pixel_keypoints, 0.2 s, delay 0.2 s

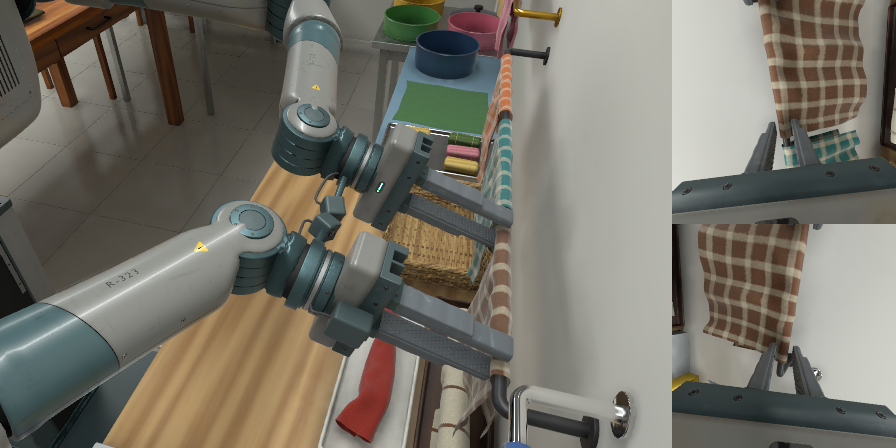R 148 127 504, 91 41 5, 32 -65 -69, 28. L 197 3 646, 91 41 5, -33 65 68, 27. Base. Camera 1616, 3 -74 -67

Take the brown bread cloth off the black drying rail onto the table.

R543624500642714500668678500 L573445501650522500670485500 B500500500
